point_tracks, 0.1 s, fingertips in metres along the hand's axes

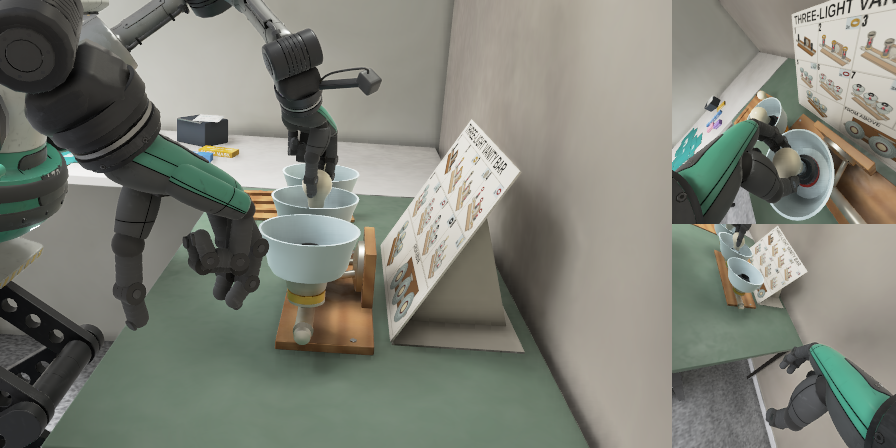R -113 56 548, -5 95 29, 75 -15 64, 62, tips 14 8 124, 23 85 125, 6 85 126, -10 40 66, -22 39 60. L -29 -60 1098, -7 95 30, -26 27 -93, 34, tips 16 -20 124, 24 -70 125, 6 -69 125, -10 -40 63, -21 -39 57. Base. Camera 457, 6 -95 -30
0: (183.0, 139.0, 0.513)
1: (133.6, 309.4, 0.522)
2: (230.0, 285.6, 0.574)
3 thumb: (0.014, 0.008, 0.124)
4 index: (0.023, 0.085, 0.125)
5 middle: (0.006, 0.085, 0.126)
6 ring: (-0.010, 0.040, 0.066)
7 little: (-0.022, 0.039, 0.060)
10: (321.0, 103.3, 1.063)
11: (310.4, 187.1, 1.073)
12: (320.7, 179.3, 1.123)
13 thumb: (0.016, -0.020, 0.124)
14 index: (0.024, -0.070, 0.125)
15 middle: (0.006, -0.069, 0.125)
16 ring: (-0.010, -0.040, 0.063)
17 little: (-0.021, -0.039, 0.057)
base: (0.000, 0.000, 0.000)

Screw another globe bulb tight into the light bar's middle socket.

0: (182.5, 138.8, 0.513)
1: (133.0, 309.1, 0.522)
2: (229.5, 285.3, 0.575)
3 thumb: (0.015, 0.008, 0.124)
6 ring: (-0.010, 0.041, 0.065)
7 little: (-0.021, 0.039, 0.060)
10: (319.9, 102.6, 1.062)
11: (305.8, 184.2, 1.084)
12: (324.2, 180.7, 1.112)
13 thumb: (0.016, -0.036, 0.121)
14 index: (0.023, -0.061, 0.123)
15 middle: (0.006, -0.061, 0.123)
16 ring: (-0.010, -0.040, 0.060)
17 little: (-0.020, -0.039, 0.055)
